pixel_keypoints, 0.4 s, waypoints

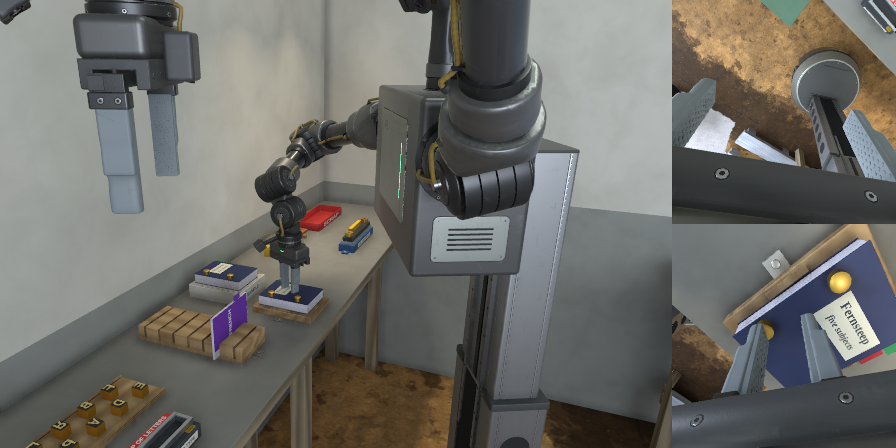R -124 166 1334, -1 95 31, -71 -23 67, 30. L -154 -39 410, -2 95 31, -8 -31 95, 110. Base. Camera 668, 2 -95 -31

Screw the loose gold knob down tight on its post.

R435525515443589522426585507 L298196500 B500500500
